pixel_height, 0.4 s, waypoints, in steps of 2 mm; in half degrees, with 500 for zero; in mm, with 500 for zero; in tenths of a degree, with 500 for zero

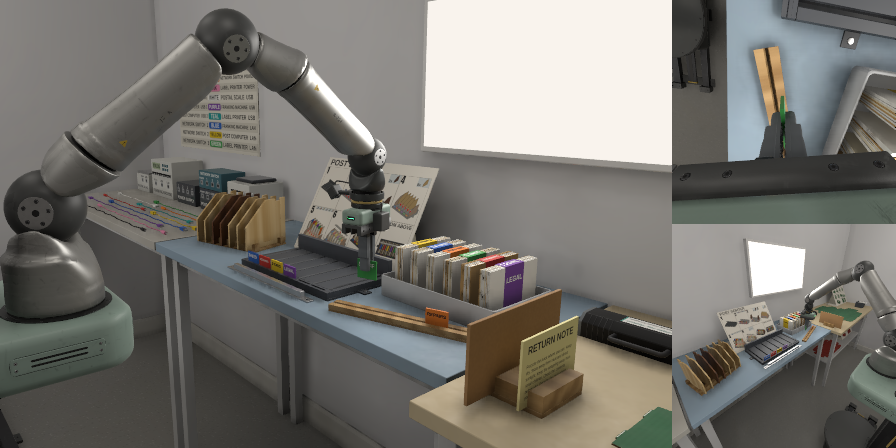R 62 331 1144, 1 100 0, 60 -1 80, 3. Base. Camera 1238, 0 21 98, 100 0 0

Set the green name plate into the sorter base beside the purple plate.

R319250453500520501497
